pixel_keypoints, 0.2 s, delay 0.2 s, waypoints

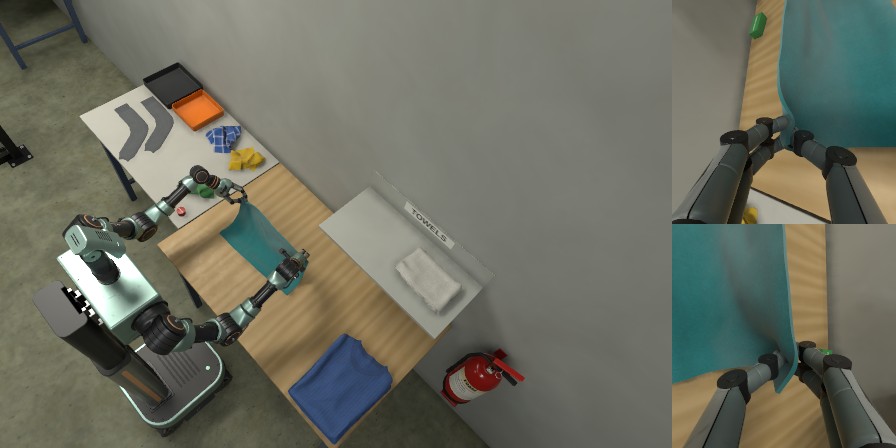R -145 145 1976, 17 -12 98, 63 -75 -20, 0, tips 0 -4 146, 12 6 147, -12 6 147. L -420 -115 2096, 68 40 61, -63 75 20, 0, tips 0 8 146, 12 -2 146, -12 0 146. Base. Camera 1944, 10 -50 -86

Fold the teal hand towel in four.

R462556516467551515470546515t500535474i500471482m500472483 L390444515410464514413460514t500467476i500525485m500525484 B500500500
